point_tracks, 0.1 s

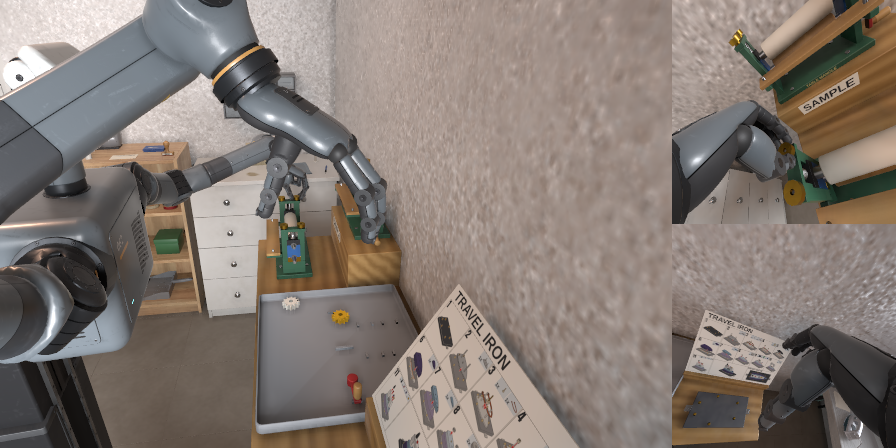R -19 -12 445, -1 90 44, 98 10 -18, 96, tips 17 -13 122, 29 106 123, 6 107 125, -18 107 121. L -146 -104 1528, -1 90 44, -95 12 -28, 15, tips 17 -31 122, 25 -63 125, 6 -62 124, -13 -42 57. Base. Camera 775, 1 -90 -44
0: (315.7, 95.5, 0.392)
1: (265.4, 206.3, 0.456)
2: (370.8, 216.9, 0.435)
3: (0.017, -0.013, 0.122)
4: (0.029, 0.106, 0.123)
5: (0.006, 0.107, 0.125)
6: (-0.018, 0.107, 0.121)
10: (294.1, 163.2, 1.475)
11: (290.4, 195.2, 1.523)
12: (299.7, 194.2, 1.533)
13: (0.017, -0.031, 0.122)
14: (0.025, -0.063, 0.125)
15: (0.006, -0.062, 0.124)
16: (-0.013, -0.042, 0.057)
base: (0.000, 0.000, 0.000)

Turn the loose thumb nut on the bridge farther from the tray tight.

0: (316.3, 95.8, 0.392)
1: (265.8, 206.6, 0.456)
2: (371.2, 217.3, 0.434)
10: (294.2, 162.9, 1.475)
11: (292.2, 194.4, 1.528)
12: (297.9, 194.6, 1.527)
13: (0.018, -0.031, 0.122)
14: (0.025, -0.062, 0.125)
15: (0.006, -0.061, 0.124)
16: (-0.013, -0.042, 0.058)
